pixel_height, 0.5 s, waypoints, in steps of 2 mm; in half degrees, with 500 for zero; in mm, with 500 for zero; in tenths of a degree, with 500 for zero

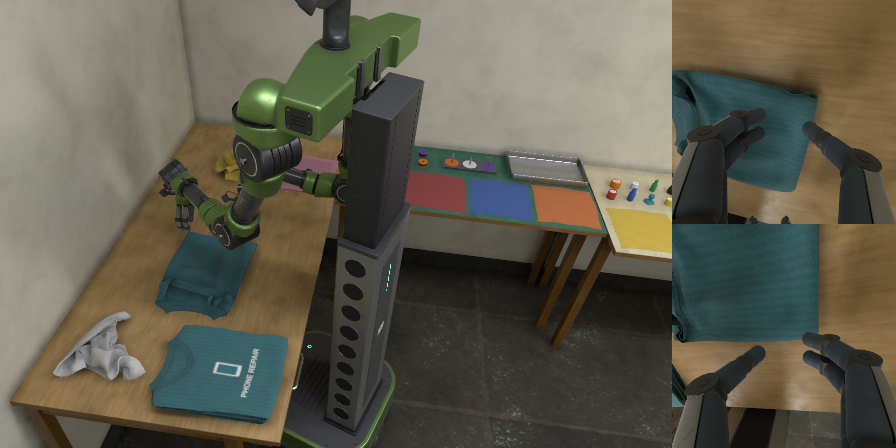R -255 1240 1390, -2 99 -16, 20 16 97, 40, tips 0 -29 145, 12 28 146, -12 28 147. L -462 1240 1423, -2 99 -16, 12 16 98, 40, tips 0 29 146, 12 -28 147, -12 -28 147. Base. Camera 2113, 3 65 76, 100 -5 0

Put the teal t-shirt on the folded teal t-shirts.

R248234410496500501499t500501500i500499500m500500500 L192226411496500501501t500500500i500500500m500501500 B500500500
